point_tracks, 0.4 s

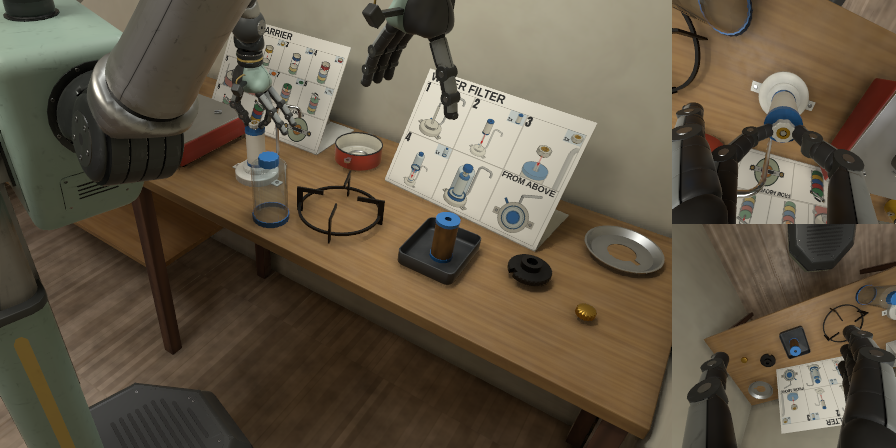R 111 -196 798, -4 80 60, -63 -49 60, 126, tips 0 -75 145, 23 74 147, 0 74 147, -23 74 147. L -201 -252 1344, -3 80 60, -94 -23 25, 19, tips 0 18 144, 23 -92 138, 0 -18 146, -23 -93 136. Base. Camera 1550, 4 -80 -60
0: (422.4, 2.5, 0.726)
1: (449.3, 106.2, 0.754)
2: (377.3, 72.3, 0.842)
3: (0.000, -0.075, 0.145)
4: (0.023, 0.074, 0.147)
5: (0.000, 0.074, 0.147)
6: (-0.023, 0.074, 0.147)
10: (250.1, 73.3, 1.272)
11: (245.9, 118.9, 1.349)
12: (260.1, 121.8, 1.340)
13: (0.000, 0.018, 0.144)
14: (0.023, -0.092, 0.138)
15: (0.000, -0.018, 0.146)
16: (-0.023, -0.093, 0.136)
base: (0.000, 0.000, 0.000)

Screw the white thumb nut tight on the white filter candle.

0: (422.4, 2.8, 0.726)
1: (449.3, 106.5, 0.754)
2: (377.2, 72.5, 0.842)
10: (250.1, 72.8, 1.272)
11: (252.1, 117.9, 1.353)
12: (253.8, 122.1, 1.335)
13: (0.000, -0.014, 0.125)
14: (0.023, -0.085, 0.142)
15: (0.000, 0.030, 0.113)
16: (-0.023, -0.083, 0.143)
